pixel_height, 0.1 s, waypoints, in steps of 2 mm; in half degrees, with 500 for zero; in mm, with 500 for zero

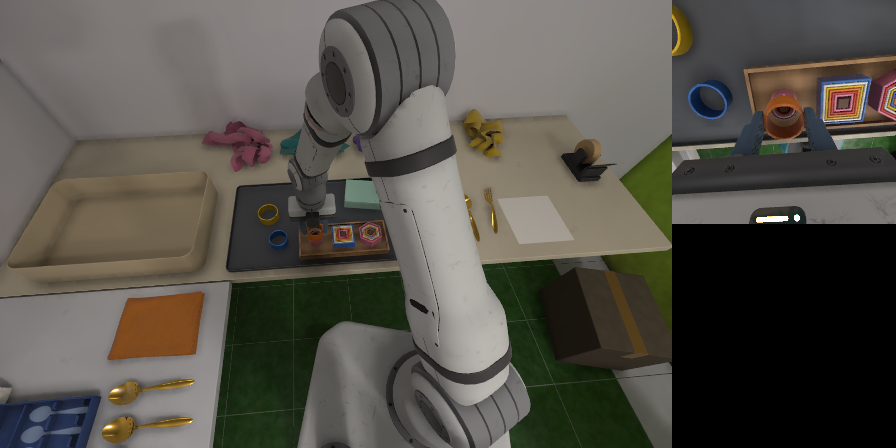R -58 679 439, 0 100 0, 100 0 9, 45. Camera 1559, 0 83 56, 100 0 0

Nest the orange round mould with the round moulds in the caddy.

R314228439500501500490
